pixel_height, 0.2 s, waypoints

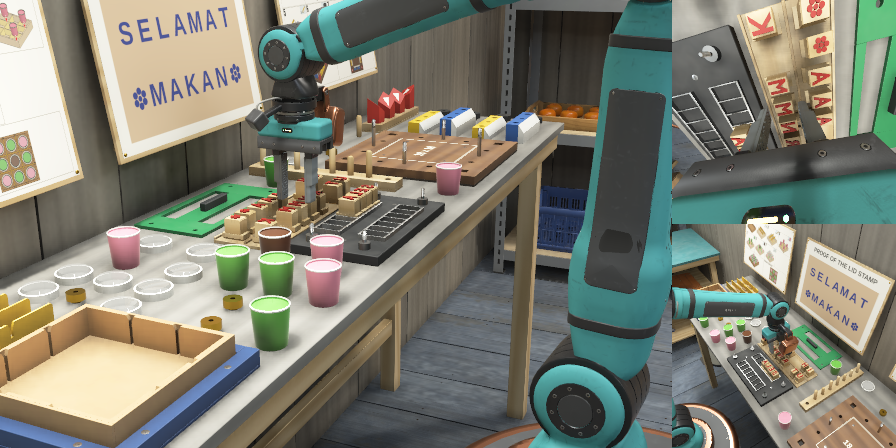R -68 397 1366, 0 100 0, -90 0 44, 39. Camera 455, 0 31 95, 100 1 0

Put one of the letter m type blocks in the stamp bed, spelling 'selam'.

R296204038
